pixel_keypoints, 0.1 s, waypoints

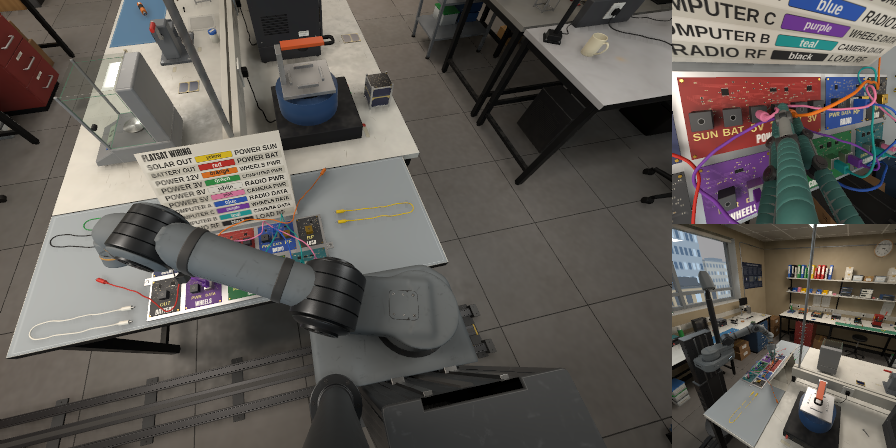R -380 66 847, 26 6 96, 48 -87 -8, 15. Base. Camera 1707, 0 -46 -89

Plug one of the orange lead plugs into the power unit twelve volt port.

R354533513381537511385527512 B500500500
